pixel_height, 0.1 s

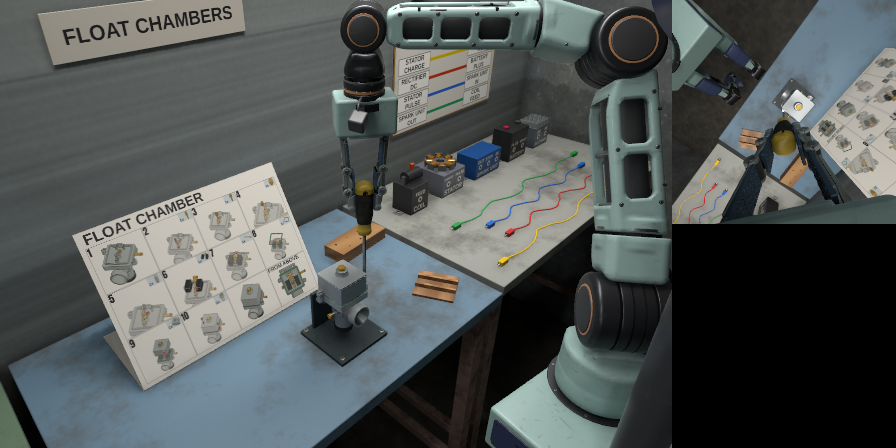R 37 416 776, 0 100 1, -99 0 -11, 31. Base. Camera 719, -1 52 86, 100 3 0

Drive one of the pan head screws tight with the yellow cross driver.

R363199298500478500491
